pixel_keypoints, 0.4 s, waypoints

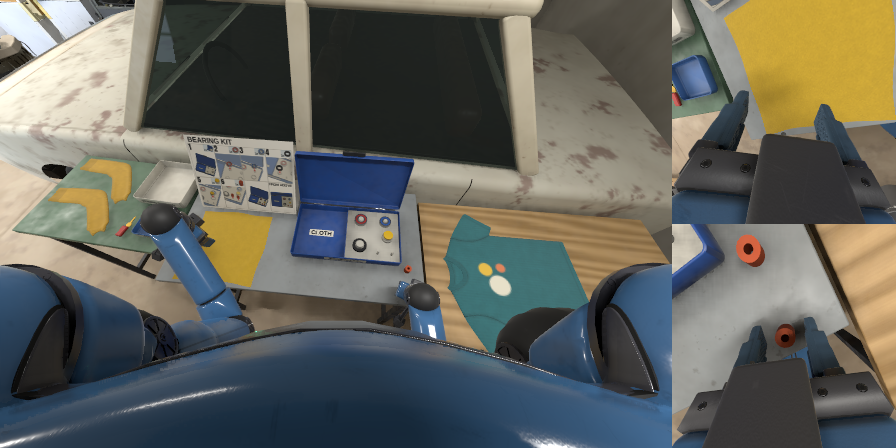R 248 239 777, 13 24 96, 90 37 -22, 46. L -445 32 731, -20 19 96, 76 65 3, 78. Base. Head 0 60. Camera 827, 0 -50 -87

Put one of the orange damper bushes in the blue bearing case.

R576606517565600509572604520 L347504499 B500500500
